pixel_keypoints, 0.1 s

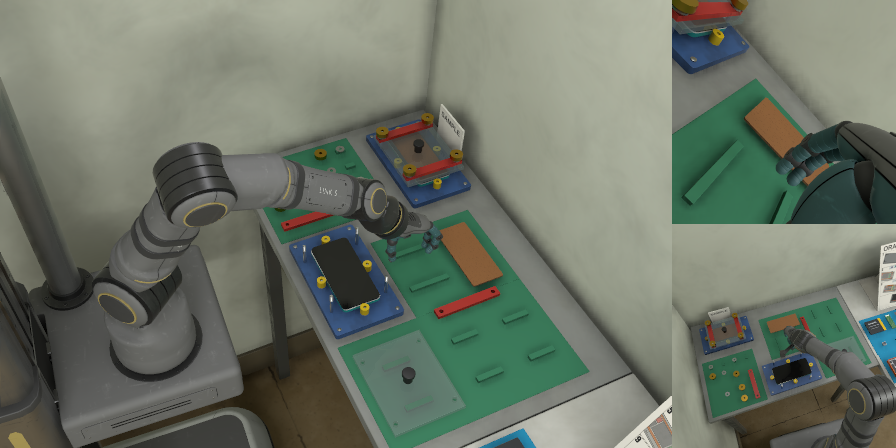R 129 47 1375, -1 67 75, 92 -30 27, 54, tips 13 6 105, 18 72 105, 4 73 105. Base. Camera 1923, 0 -66 -75

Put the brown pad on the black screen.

R615454509589534509626513509t500499500i500501500m500500500
